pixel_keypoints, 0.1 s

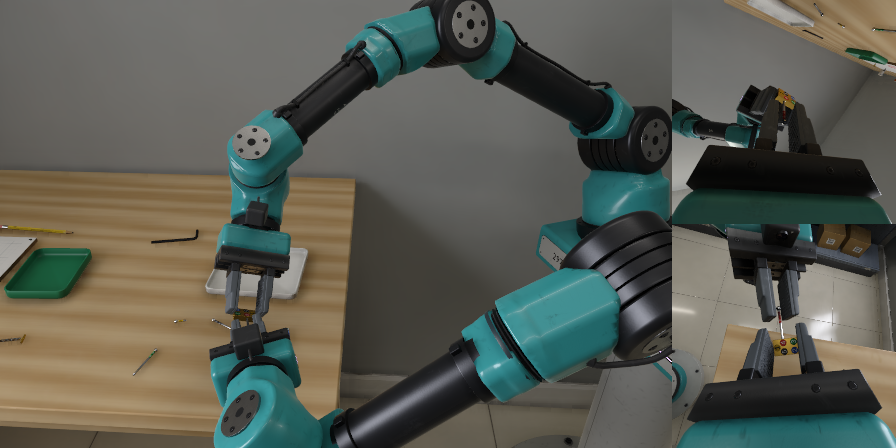R -120 109 782, -5 93 -37, -94 -17 -30, 30. L -111 141 748, -23 -36 91, -96 25 -14, 16. Camera 664, -1 -85 -52

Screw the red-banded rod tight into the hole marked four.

R420496500418620494404617506 L423747500403674505424649495
